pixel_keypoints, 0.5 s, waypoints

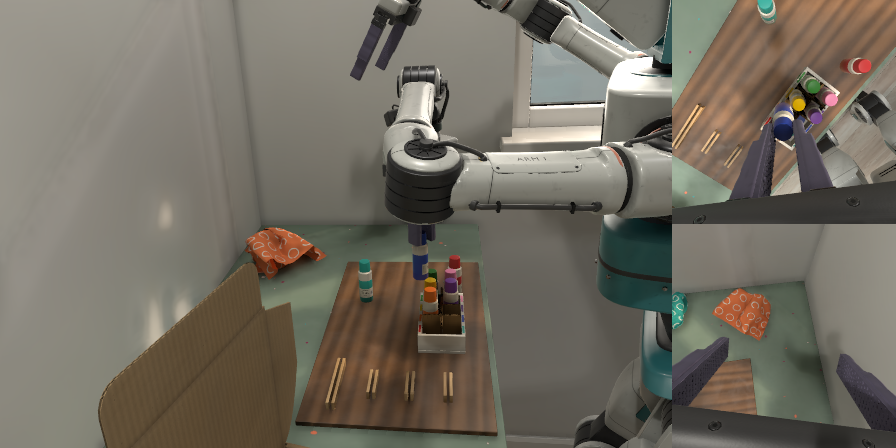R 75 -342 1342, -38 75 54, 44 -36 82, 128. L 150 20 1068, 7 92 38, 81 -27 52, 21. Base. Camera 631, -7 -92 -37

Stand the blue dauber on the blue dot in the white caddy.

R557190500519274500545259500 L614424479623519478608529481 B500500500
